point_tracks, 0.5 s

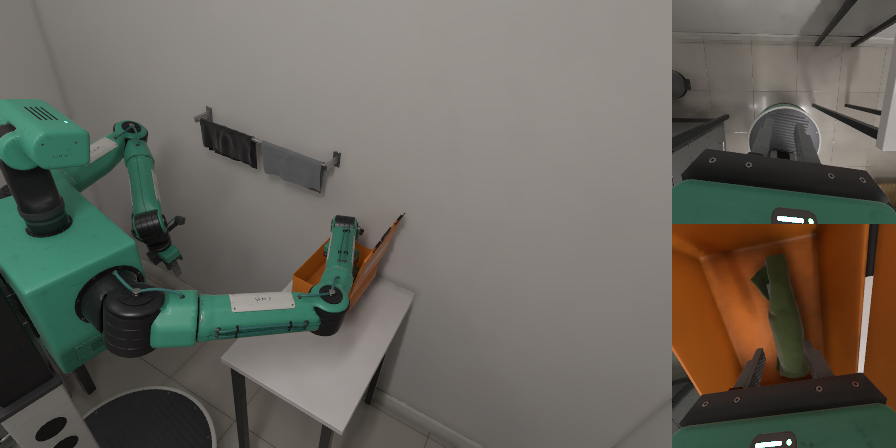R 10 174 1372, -8 79 61, 86 36 -35, 57. L -519 145 1261, 2 68 73, 78 44 -44, 31. Base. Camera 1063, 10 -79 -61
0: (341.0, 246.9, 1.299)
1: (328.5, 268.5, 1.386)
2: (347.6, 277.4, 1.359)
10: (159.8, 244.0, 1.174)
11: (177.5, 272.1, 1.250)
12: (168.0, 264.3, 1.272)
base: (0.000, 0.000, 0.000)

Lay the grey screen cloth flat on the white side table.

0: (338.0, 234.9, 1.270)
1: (325.6, 257.7, 1.355)
2: (343.2, 266.1, 1.332)
